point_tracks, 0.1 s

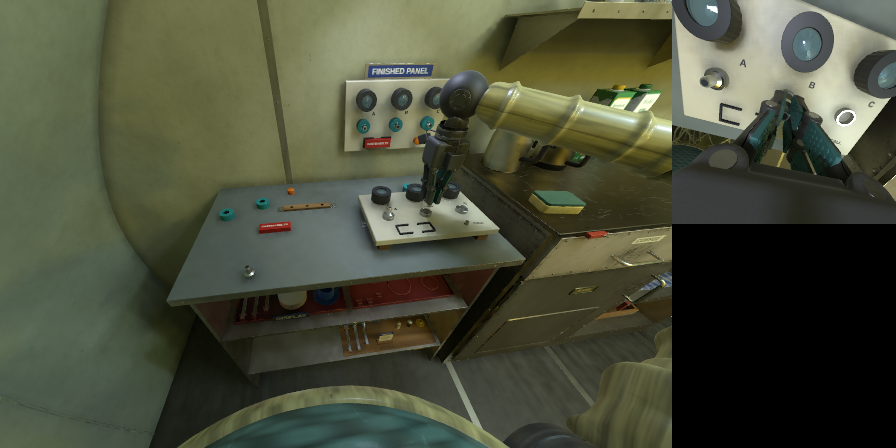R 254 -80 598, -1 77 64, 99 -9 12, 9. Base. Head -8 40. Camera 437, 0 -76 -64
0: (444.2, 149.3, 0.521)
1: (424.8, 193.6, 0.597)
2: (435.0, 192.8, 0.600)
base: (0.000, 0.000, 0.000)
head: (-0.138, 0.700)

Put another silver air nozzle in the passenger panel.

0: (444.0, 152.8, 0.527)
1: (426.5, 196.1, 0.603)
2: (433.5, 195.5, 0.605)
